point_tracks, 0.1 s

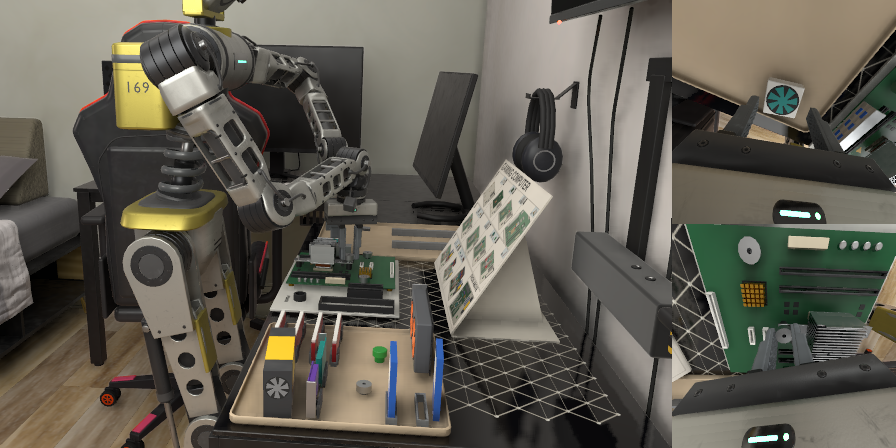R 30 67 1400, -3 97 25, -98 2 -18, 20. L -10 14 1615, -2 97 24, 17 24 -95, 67. Base. Camera 1228, 2 -97 -25
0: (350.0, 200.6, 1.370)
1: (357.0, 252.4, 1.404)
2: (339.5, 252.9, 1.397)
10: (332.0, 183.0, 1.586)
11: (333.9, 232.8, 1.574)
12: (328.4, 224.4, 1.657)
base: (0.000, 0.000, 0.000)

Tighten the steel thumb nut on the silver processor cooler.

0: (350.0, 200.1, 1.370)
1: (360.5, 252.4, 1.401)
2: (336.0, 251.9, 1.400)
10: (331.9, 183.0, 1.586)
11: (333.9, 232.9, 1.574)
12: (328.3, 224.4, 1.657)
